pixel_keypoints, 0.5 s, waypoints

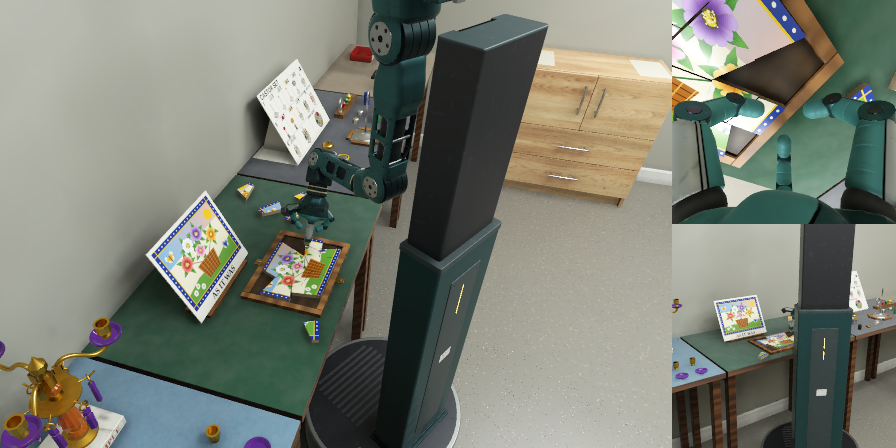R -87 30 1440, -19 69 70, 6 -70 71, 48, tips 0 -33 137, 28 16 136, -28 16 137. Base. Camera 952, 2 -79 -62

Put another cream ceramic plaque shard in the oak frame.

R464449539457494550470481535t500500500i500500500m500500500 B500500500
